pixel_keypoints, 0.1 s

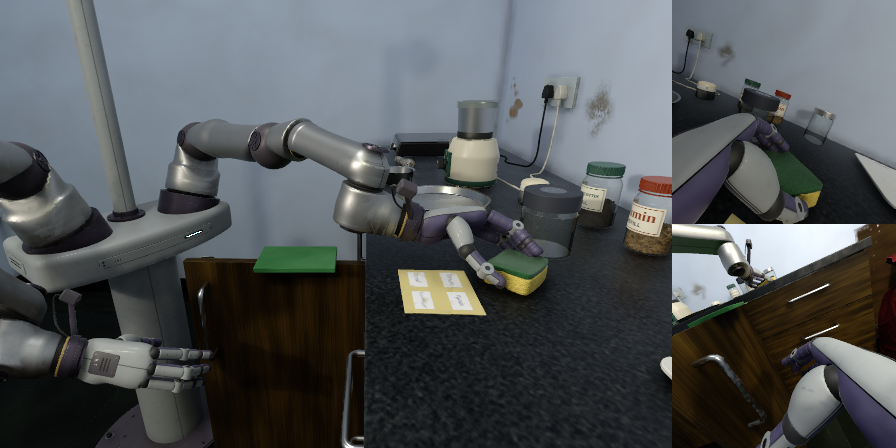R -287 234 700, 41 23 88, 89 13 -44, 106, tips 16 -13 135, 28 115 137, 6 116 137, -18 116 134. L 264 59 571, 61 67 -42, -78 41 -47, 73, tips 17 -7 138, 26 -94 139, 6 -100 138, -16 -96 134. Camera 1129, -2 -94 -34

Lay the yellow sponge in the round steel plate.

Rt500500500i500500500m500500500r500500500 L615465498660560503689527487t500491500i500503500m500504499r500504500
